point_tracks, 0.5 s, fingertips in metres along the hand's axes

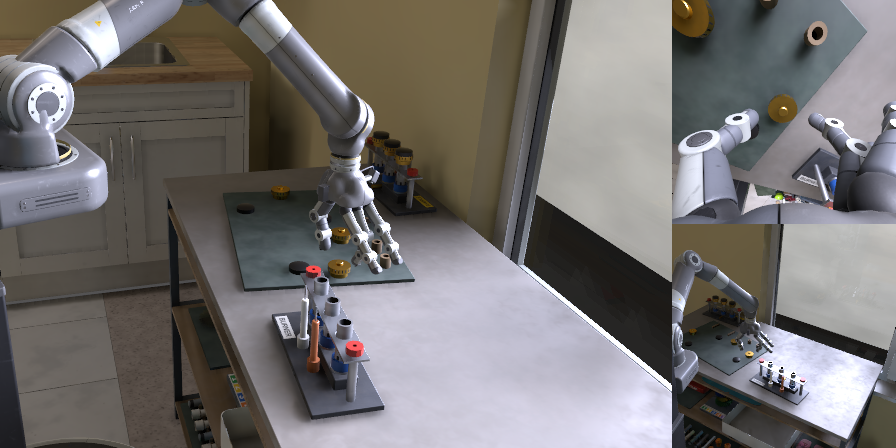R 10 50 1544, -4 92 40, 70 31 -64, 69, tips 0 -47 176, 30 124 157, 0 45 178, -30 125 157. Base. Camera 759, 6 -91 -42
0: (342.6, 193.0, 1.496)
1: (325.1, 240.3, 1.572)
2: (355.5, 254.4, 1.516)
3 thumb: (0.000, -0.047, 0.176)
4 index: (0.030, 0.124, 0.157)
5 middle: (0.000, 0.045, 0.178)
6 ring: (-0.030, 0.125, 0.157)
base: (0.000, 0.000, 0.000)

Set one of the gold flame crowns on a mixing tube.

0: (341.4, 207.1, 1.507)
1: (326.8, 254.7, 1.578)
2: (351.3, 266.5, 1.532)
3 thumb: (0.000, -0.039, 0.176)
4 index: (0.030, 0.125, 0.156)
5 middle: (0.000, 0.035, 0.178)
6 ring: (-0.030, 0.124, 0.157)
